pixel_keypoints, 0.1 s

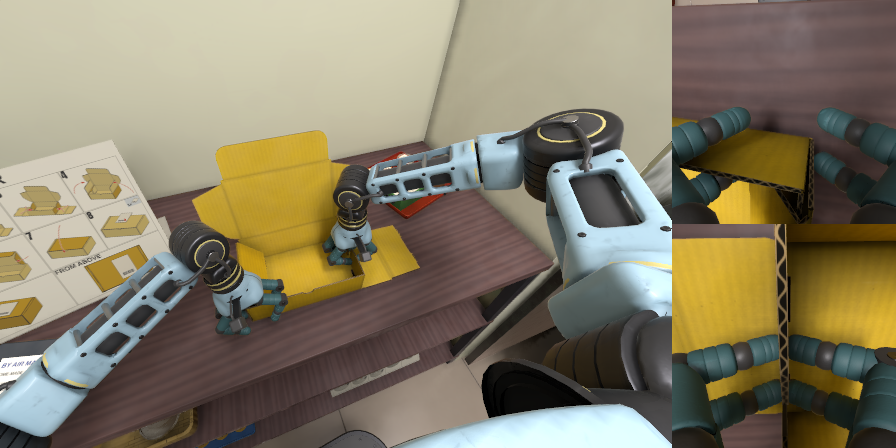R 32 84 678, 0 67 74, -95 23 -21, 0, tips 19 -6 109, 19 7 108, -19 7 108, -19 -7 108. L -149 192 567, 26 72 65, -91 41 -9, 42, tips 19 29 114, 19 -29 113, -19 -30 114, -19 29 113. Base. Camera 574, 0 -67 -74

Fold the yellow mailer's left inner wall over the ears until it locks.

R514503505516550504508553504t500506496i500492493m500493494r500508494 L397589500410651500441629500t500500500i500499500m500500499r500500500
